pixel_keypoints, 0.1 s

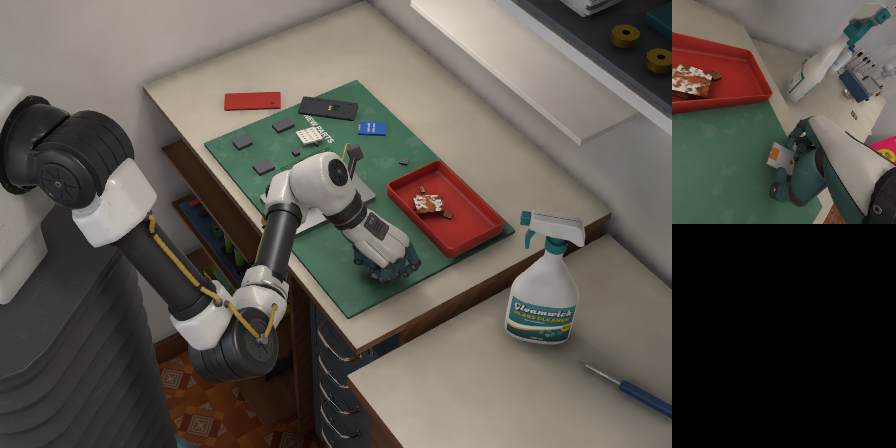R 81 80 1659, 1 68 73, 93 26 -25, 18, tips 17 24 107, 17 69 108, 7 43 67, -10 41 60, -21 40 54. Base. Camera 2172, -1 -68 -73

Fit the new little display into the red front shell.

R550493497541565496554570498t500507498i501493497m500500498r500501499l501500499 B500500500
